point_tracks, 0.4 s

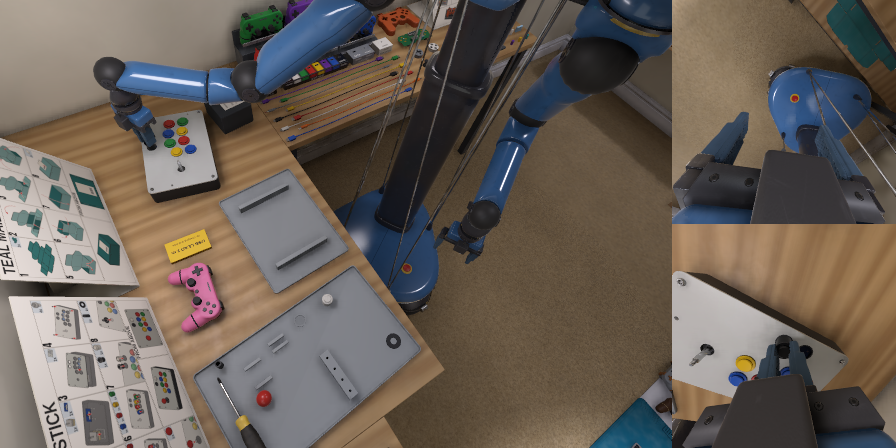R -542 -245 1064, -8 47 88, -85 -50 19, 17. L 360 83 1142, -8 47 88, -89 -43 15, 94. Base. Camera 1734, 8 -47 -88
0: (129.1, 106.3, 0.958)
1: (151.0, 140.6, 1.060)
2: (141.1, 134.7, 1.067)
10: (467.2, 232.6, 1.037)
11: (434.6, 241.9, 1.151)
12: (469.3, 258.4, 1.133)
base: (0.000, 0.000, 0.000)

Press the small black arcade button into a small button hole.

0: (132.8, 113.0, 0.980)
1: (152.8, 145.4, 1.082)
2: (145.2, 140.8, 1.088)
